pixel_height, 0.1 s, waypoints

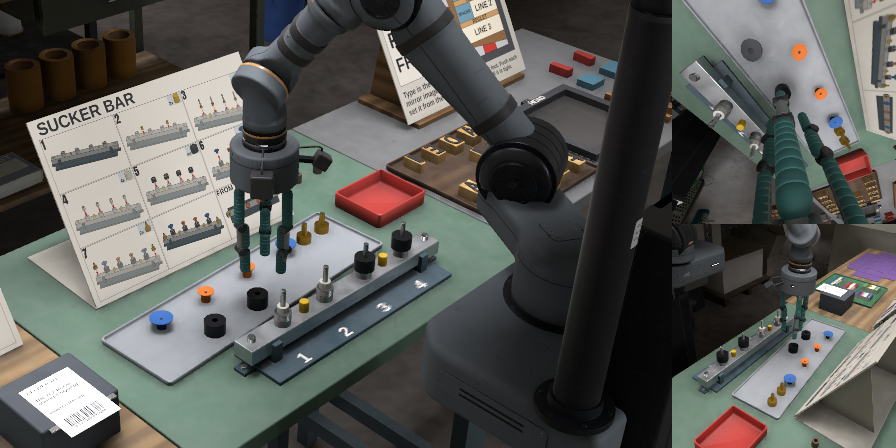R -62 954 1419, 1 100 0, -86 1 51, 46. Camera 1046, 3 53 85, 100 -5 0

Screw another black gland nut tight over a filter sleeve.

R258272064500498500500
